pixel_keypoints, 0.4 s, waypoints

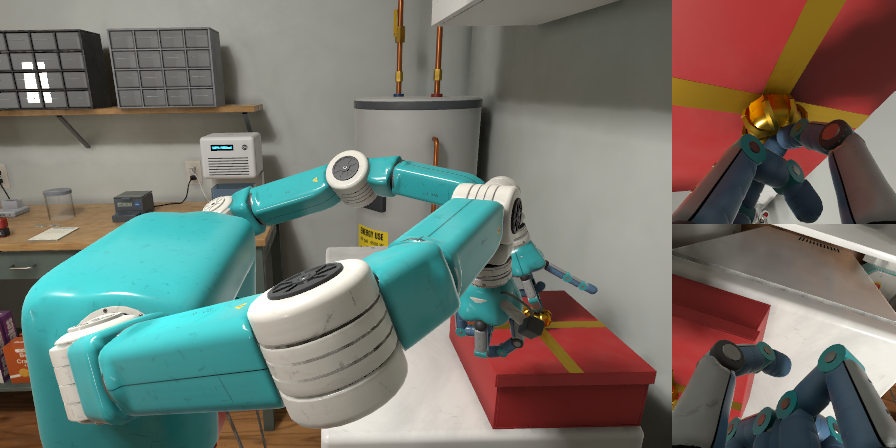R 209 178 617, 16 89 42, -87 -8 49, 0, tips 0 -3 114, 10 0 60, 0 3 65, -10 0 60. L 367 150 814, 40 91 13, 34 -27 90, 0, tips 0 3 118, -17 0 79, 0 -6 118, -93 0 112. Base. Camera 529, -2 -96 -29

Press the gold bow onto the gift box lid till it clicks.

R648581500659694498641687502t500500500i503500463m500504449r497500461 L677528500698614498698621498t500498500i500500500m500501501r498500498 B500500500
